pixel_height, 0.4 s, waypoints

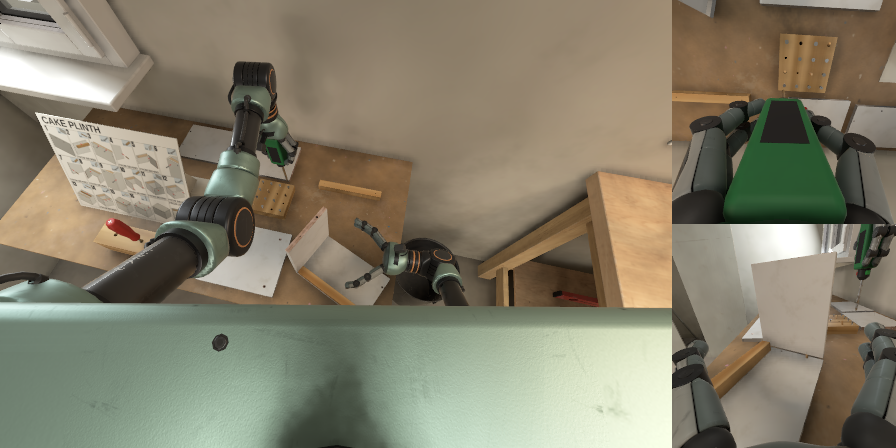R 43 719 251, -99 0 16, 16 0 99, 126, tips 0 -90 136, 12 89 137, -12 89 137. L -161 626 502, 1 100 -1, -97 1 23, 35, tips 0 26 145, 12 -27 146, -12 -26 146. Base. Camera 830, 0 91 42, 100 0 0

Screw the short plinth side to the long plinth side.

R351251111500500500500t500500500i500500500m500500499 L278159185499500501485t500457475i500531488m500537483 B500500500
